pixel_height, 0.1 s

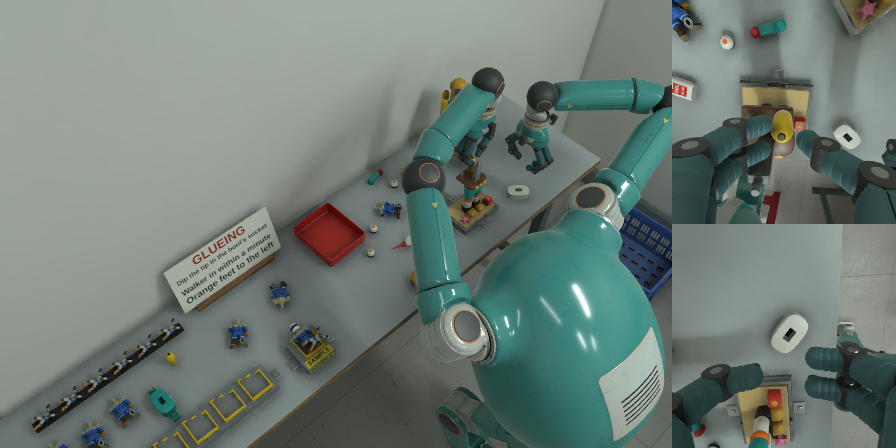R 457 1355 1218, 1 100 0, 65 -1 -76, 29, tips 0 -24 130, 12 23 131, -12 22 130. L 311 1287 1186, -1 100 -2, 75 2 66, 19, tips 0 19 146, 12 -18 147, -12 -18 147. Base. Camera 1475, -3 80 60, 100 3 0

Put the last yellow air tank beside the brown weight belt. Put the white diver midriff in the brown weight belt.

R524162120500500500501t500499500i500500500m500500500 L475143229501500499501t500500500i500500500m500501500 B500500500
